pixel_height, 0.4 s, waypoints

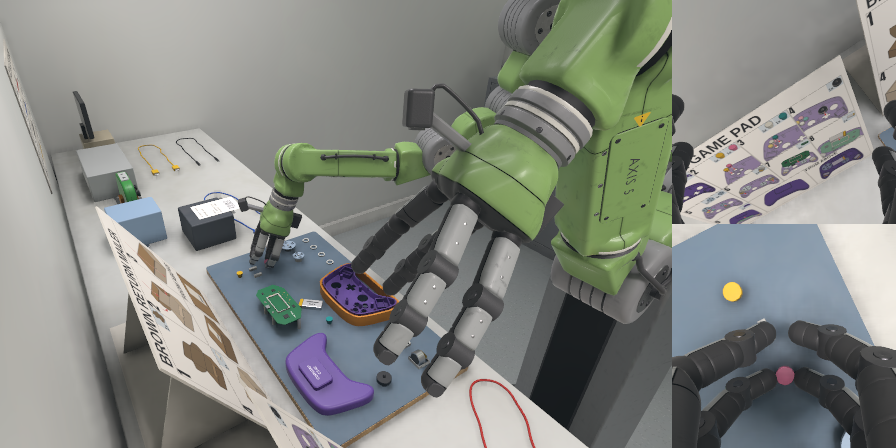R -172 585 832, -37 93 -5, -15 -1 99, 7, tips 18 -12 146, 18 11 146, -18 14 146, -18 -13 146. L 45 221 252, -60 76 -26, -5 29 96, 126, tips 18 74 147, 18 -74 147, -18 -74 147, -18 74 147. Base. Camera 622, 0 51 86, 100 0 0

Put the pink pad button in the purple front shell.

R268252067500487500503t500499501i500502501m500498499r500500501 L393305401 B500500500
